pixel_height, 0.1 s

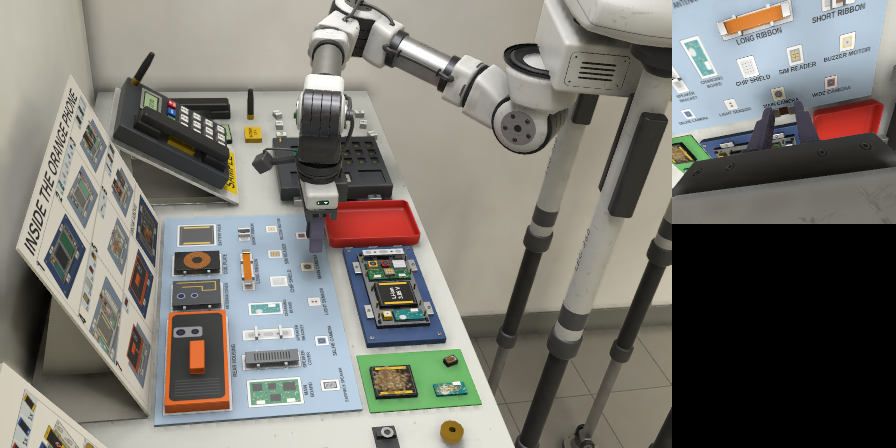R 15 718 953, 1 100 0, -15 0 99, 29. Base. Camera 777, 4 58 81, 100 -7 0

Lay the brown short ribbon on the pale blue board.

R288230053500500501492 B500500500
